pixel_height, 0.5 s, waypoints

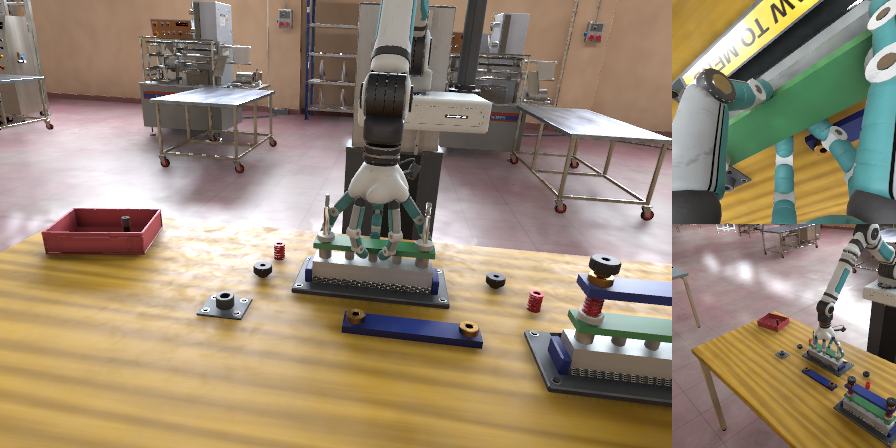R 81 327 736, 0 100 0, -13 0 -99, 41, tips 0 -29 147, 94 -31 143, 17 23 146, -16 23 147, -92 -31 143. Camera 411, 2 37 93, 100 -4 0

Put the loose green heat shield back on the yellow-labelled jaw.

R373245082500500500503t500499500i500501500m501501500r499501500l500500501
